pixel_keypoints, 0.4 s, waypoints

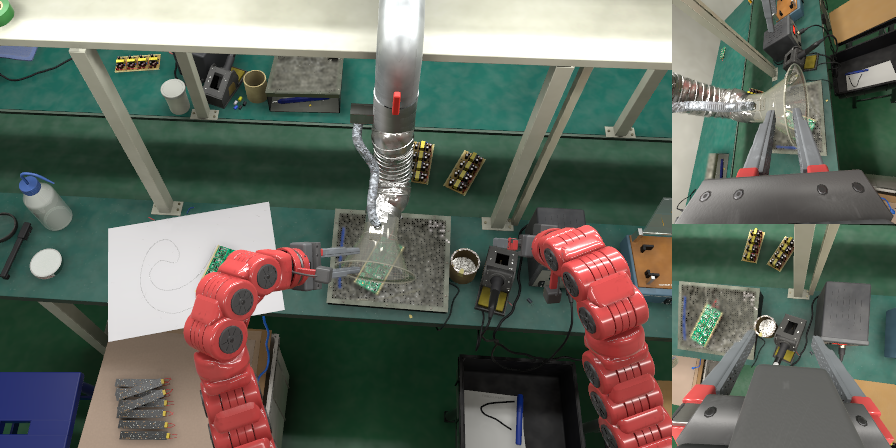R 363 40 1199, -6 -1 100, 99 8 6, 80. L 31 68 1129, 71 -4 71, 3 100 3, 24. Camera 1320, -3 -48 -87

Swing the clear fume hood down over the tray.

R706534500 L469561501516563501516543501
